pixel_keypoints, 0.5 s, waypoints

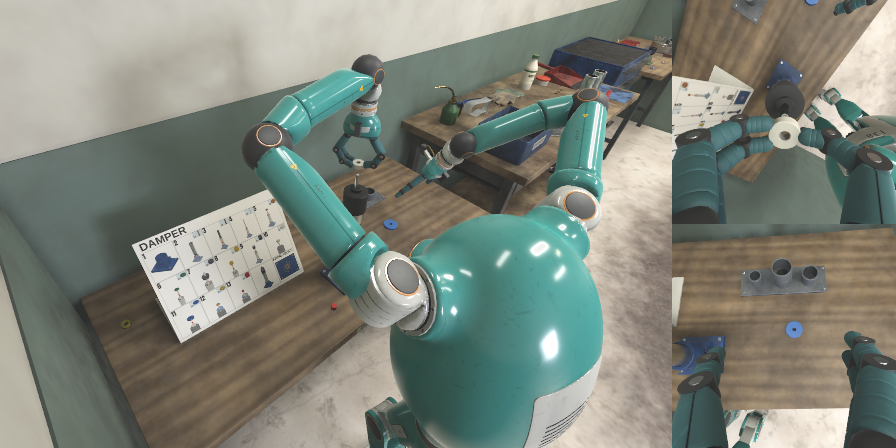R 258 -127 1190, -40 39 83, 73 -41 54, 126, tips 0 -75 146, 12 74 147, -12 74 147. L 56 -150 930, -5 76 65, 94 25 -22, 23, tips 0 22 129, 12 -18 131, -12 -17 131. Base. Camera 921, 5 -75 -66

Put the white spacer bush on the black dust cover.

R599413500t500500500i500500500m500500500 L526356518526423516516419512t500495499i500505498m500504498
